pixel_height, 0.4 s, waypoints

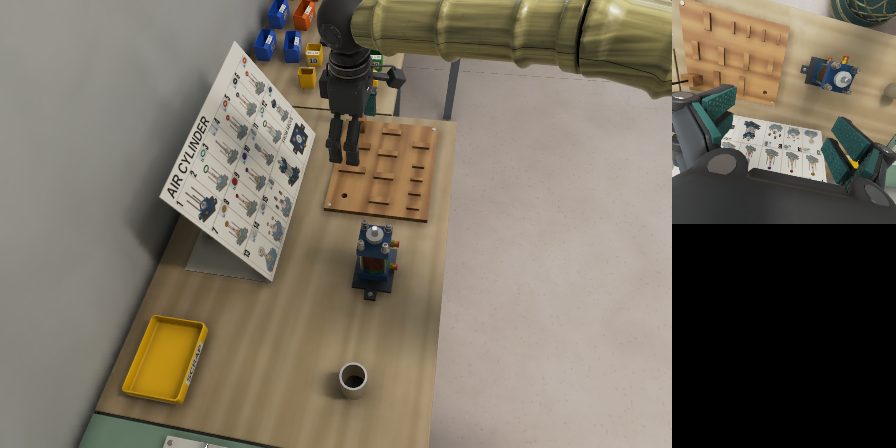R -12 660 636, 0 100 -1, -27 -1 -96, 112. Base. Camera 921, -5 83 56, 100 7 0

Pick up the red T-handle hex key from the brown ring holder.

R351138265501500500501 B582492389
